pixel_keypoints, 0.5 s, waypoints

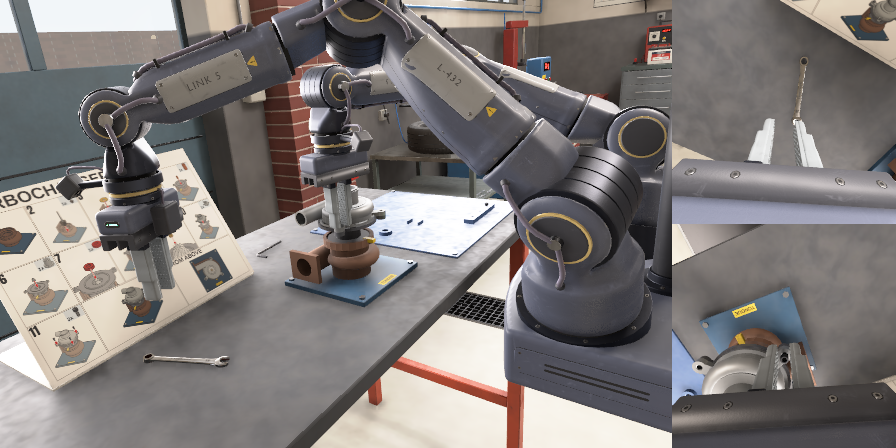R 8 -8 832, 10 94 31, -79 26 -55, 13. L -237 82 638, 10 94 32, 21 -34 92, 22. Base. Camera 394, -10 -94 -32

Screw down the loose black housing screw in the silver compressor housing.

R498390503508487504501495500 L303462500332580500315601500 B500500500
